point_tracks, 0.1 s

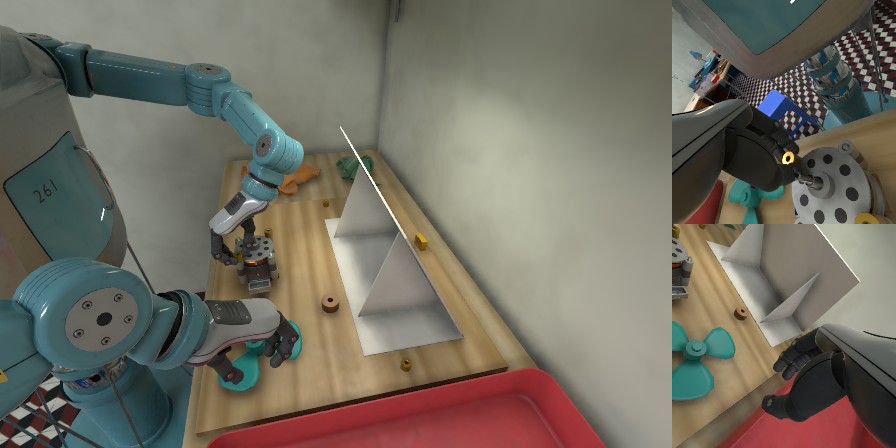R -101 174 404, 0 80 60, 82 -34 45, 32, tips 15 23 124, 24 70 125, 6 70 126. L -195 60 646, -1 80 60, 80 -35 48, 11, tips 16 -33 124, 25 -58 126, 6 -59 125. Base. Camera 547, 1 -80 -60
0: (236.6, 298.3, 0.332)
1: (233.9, 373.7, 0.392)
2: (272.8, 351.6, 0.415)
3: (0.015, 0.023, 0.124)
4: (0.024, 0.070, 0.125)
5: (0.006, 0.070, 0.126)
10: (225.2, 202.3, 0.575)
11: (244.2, 249.9, 0.653)
12: (229.7, 256.0, 0.639)
13: (0.016, -0.033, 0.124)
14: (0.025, -0.058, 0.126)
15: (0.006, -0.059, 0.125)
base: (0.000, 0.000, 0.000)

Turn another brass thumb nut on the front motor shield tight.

0: (236.8, 298.5, 0.332)
1: (234.0, 373.9, 0.392)
2: (272.9, 351.8, 0.415)
3: (0.015, 0.024, 0.124)
10: (225.1, 202.6, 0.574)
11: (244.4, 249.5, 0.654)
12: (229.3, 257.2, 0.636)
13: (0.016, -0.030, 0.124)
14: (0.025, -0.059, 0.126)
15: (0.006, -0.061, 0.125)
